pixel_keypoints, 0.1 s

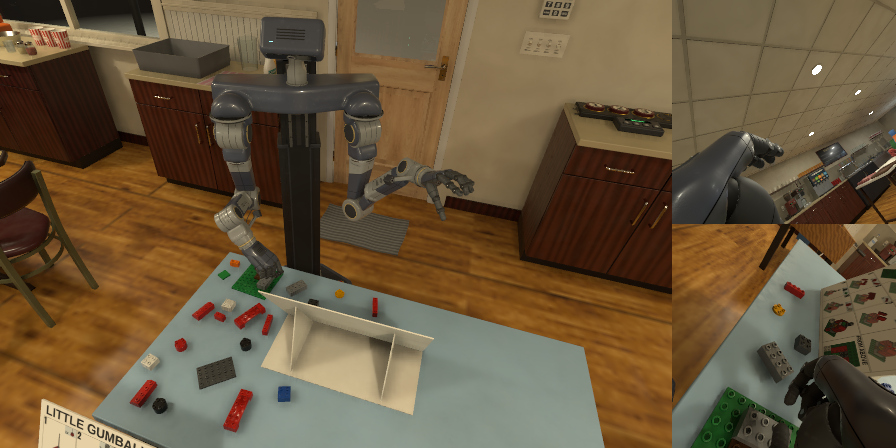R -225 171 1250, -4 79 62, 90 30 -32, 10, tips 17 29 105, 18 65 106, 7 44 66, -10 42 58, -22 40 53. L 304 -51 991, 32 83 -45, -15 51 84, 96, tips 15 12 123, 21 -106 124, 4 -106 125, -13 -107 122, -28 -104 102. Base. Camera 955, 3 -79 -61

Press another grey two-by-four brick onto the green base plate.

R441535492439572496448580488t500499500i500501501m500500506r500499507l501499505 L594418500 B500500500
